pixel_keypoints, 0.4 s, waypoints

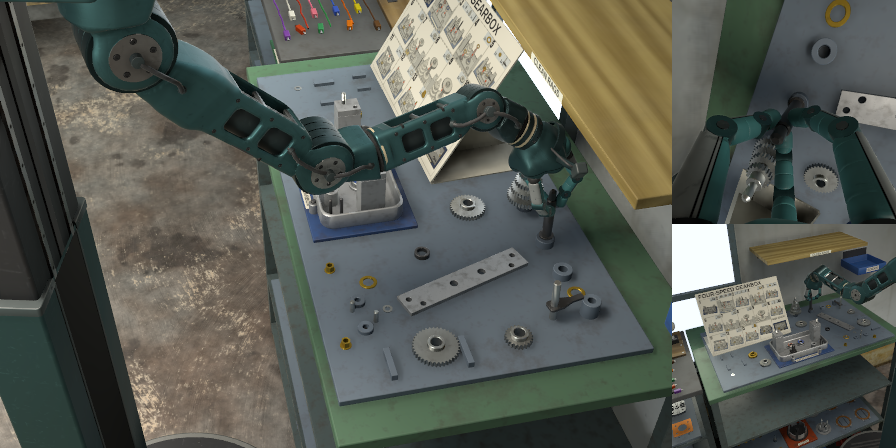R 357 -36 1503, 33 69 64, -94 29 17, 11, tips 0 -13 151, 12 7 152, -13 7 151. Base. Camera 1941, -1 -75 -66

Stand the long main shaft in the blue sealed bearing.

R681336485709416484683426486t500527482i465480470m533481472 B500500500
